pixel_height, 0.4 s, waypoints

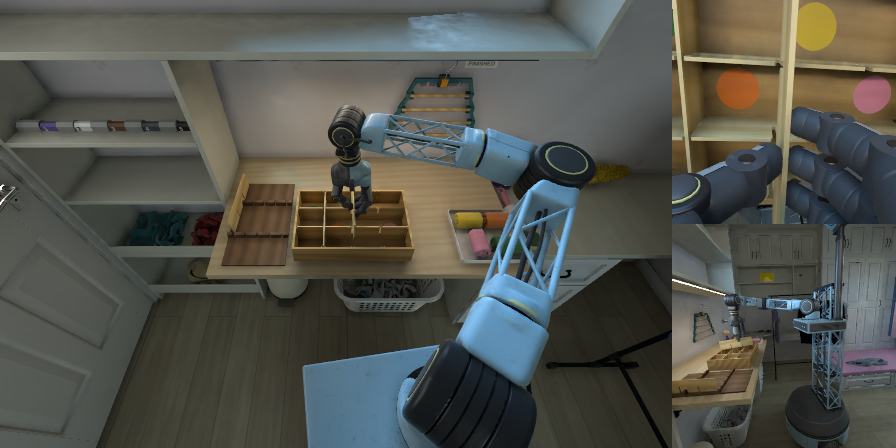R 55 718 652, 10 100 -1, 100 -10 1, 0, tips 0 -11 175, 30 10 178, 0 10 178, -30 9 178. Base. Camera 878, 0 78 62, 100 0 0

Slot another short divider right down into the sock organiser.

R352207142500500501500t500529483i500484492m500485493r500483492 B500500500
